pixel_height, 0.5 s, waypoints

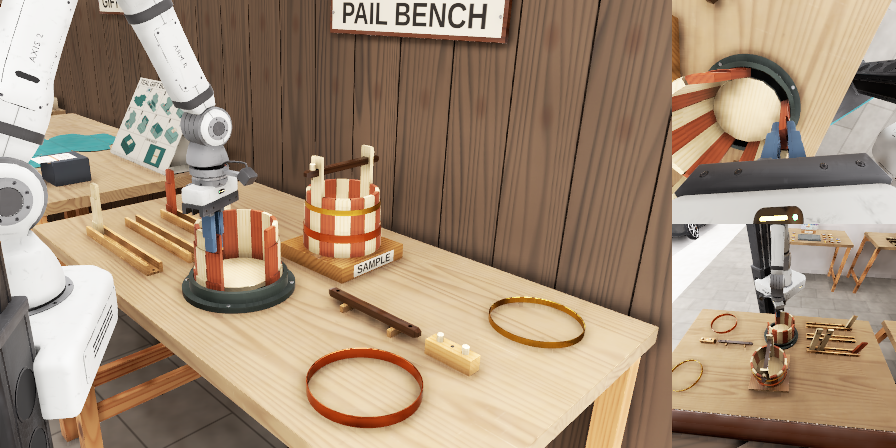R -224 424 1032, 0 100 0, -42 0 -91, 9. Base. Camera 547, 0 35 94, 100 -1 0

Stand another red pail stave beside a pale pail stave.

R213243123500500500519 B500500500
